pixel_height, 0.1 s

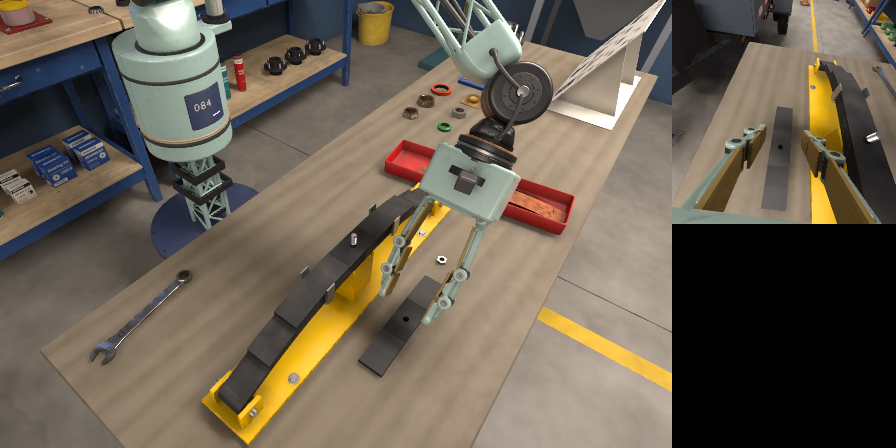R 133 566 405, -38 80 -46, -78 -2 62, 69. Camera 645, 1 71 71, 100 -2 0

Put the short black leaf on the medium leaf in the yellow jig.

R410298069499499499500
